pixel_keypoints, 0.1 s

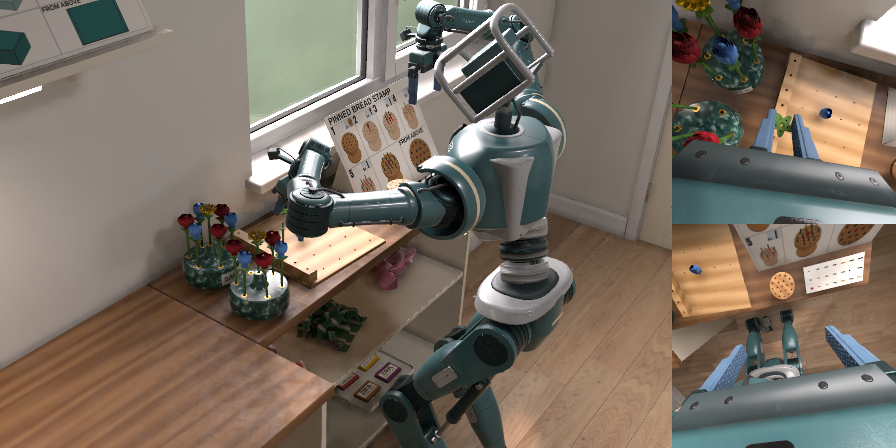R 232 -342 2212, -1 86 51, 61 -40 69, 110. L -134 -41 2099, -41 57 71, 61 -41 68, 23. Base. Camera 1229, 1 -86 -51

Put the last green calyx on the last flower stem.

R591237500 L464433503448475499443479506 B500500500
